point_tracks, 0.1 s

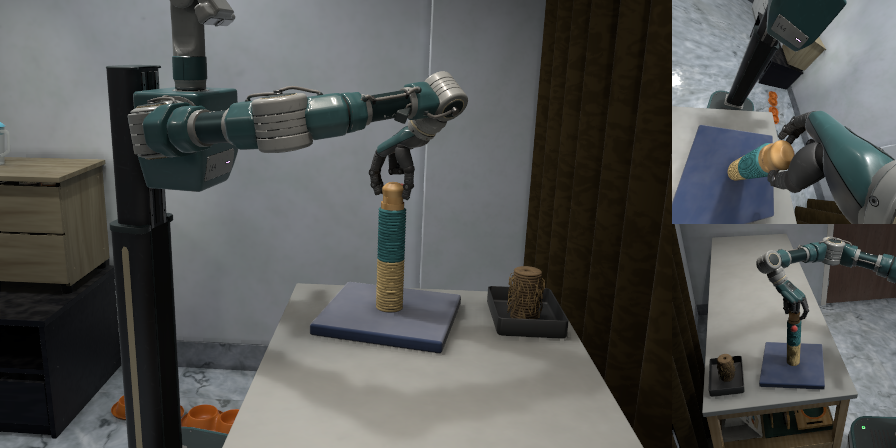R 116 -69 1378, 0 96 27, -72 -19 66, 51, tips 15 14 125, 24 79 126, 6 79 126, -10 40 66, -21 39 60. Base. Camera 574, 1 -97 -26
0: (393.1, 130.6, 1.346)
1: (405.2, 192.0, 1.354)
2: (378.3, 186.7, 1.401)
3: (0.015, 0.014, 0.125)
4: (0.024, 0.079, 0.126)
5: (0.006, 0.079, 0.126)
6: (-0.010, 0.040, 0.066)
7: (-0.021, 0.039, 0.060)
base: (0.000, 0.000, 0.000)

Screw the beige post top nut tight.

0: (393.2, 130.6, 1.347)
1: (404.6, 191.8, 1.355)
2: (379.1, 186.9, 1.400)
3: (0.015, 0.017, 0.125)
4: (0.024, 0.076, 0.126)
5: (0.006, 0.076, 0.126)
